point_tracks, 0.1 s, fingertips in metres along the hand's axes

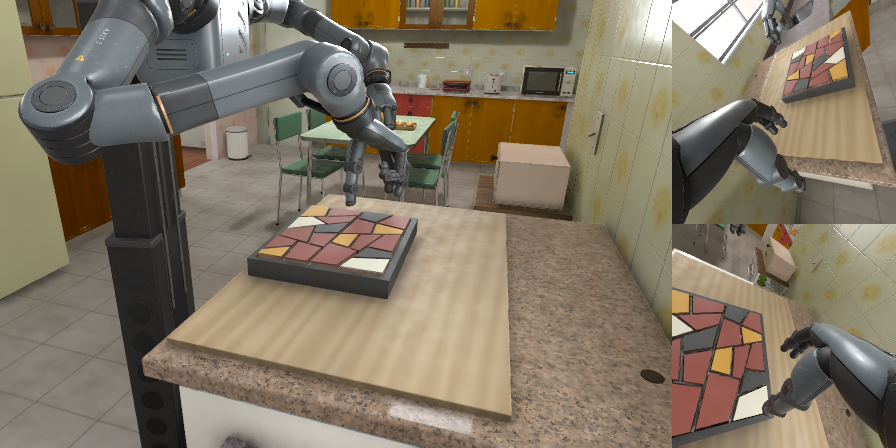R 62 -54 801, -1 93 36, 78 -22 58, 80, tips 16 -2 124, 28 95 125, 6 95 125, -13 40 67. L 106 -230 1253, -2 93 36, -27 -35 89, 80, tips 17 2 124, 28 -95 125, 6 -95 125, -13 -40 66. Base. Camera 414, 2 -93 -36
0: (375.2, 118.3, 0.758)
1: (349.4, 196.1, 0.772)
2: (393.4, 185.4, 0.830)
3 thumb: (0.016, -0.002, 0.124)
4 index: (0.028, 0.095, 0.125)
5 middle: (0.006, 0.095, 0.125)
6 ring: (-0.013, 0.040, 0.067)
10: (377.4, 88.3, 1.209)
11: (368.8, 132.0, 1.298)
12: (382.1, 139.3, 1.208)
13 thumb: (0.017, 0.002, 0.124)
14 index: (0.028, -0.095, 0.125)
15 middle: (0.006, -0.095, 0.125)
16 ring: (-0.013, -0.040, 0.066)
base: (0.000, 0.000, 0.000)

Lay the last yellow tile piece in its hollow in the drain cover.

0: (357.8, 120.0, 0.739)
1: (333.1, 200.2, 0.749)
2: (375.4, 188.3, 0.815)
6 ring: (-0.013, 0.040, 0.066)
10: (377.1, 88.2, 1.209)
11: (368.6, 131.9, 1.298)
12: (381.8, 139.2, 1.209)
14 index: (0.028, -0.094, 0.124)
16 ring: (-0.013, -0.040, 0.067)
